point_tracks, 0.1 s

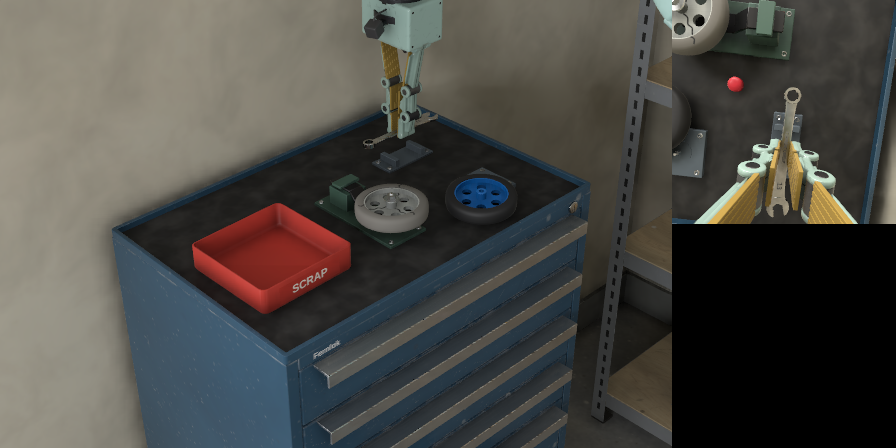R 116 -182 1991, 3 84 54, -65 -40 65, 13. Camera 1001, -3 -84 -54
0: (400.5, 58.7, 1.926)
1: (406.5, 124.0, 1.981)
2: (393.9, 117.7, 2.002)

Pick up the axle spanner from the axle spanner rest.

0: (392.3, 47.4, 1.884)
1: (396.4, 113.4, 1.942)
2: (389.2, 109.3, 1.956)
